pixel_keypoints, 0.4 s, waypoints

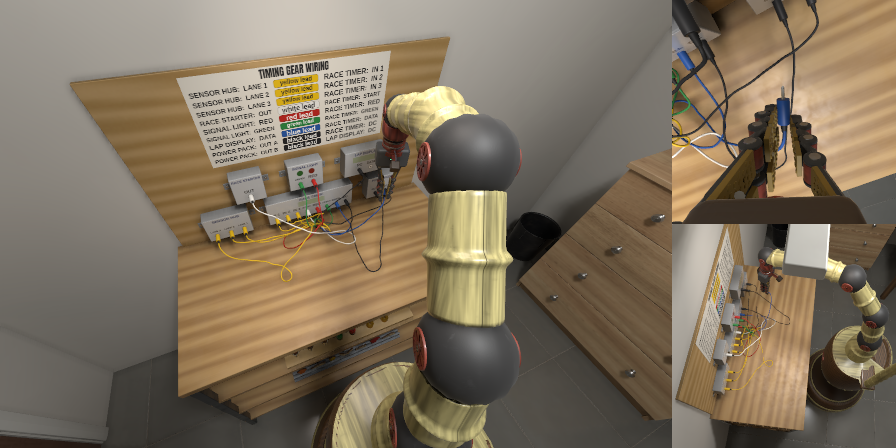R 161 -103 888, -1 66 75, 100 2 -1, 12. Base. Head -22 48. Camera 779, 0 -67 -74

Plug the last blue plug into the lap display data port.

R551381517543428512548427518 B500500500 E501500
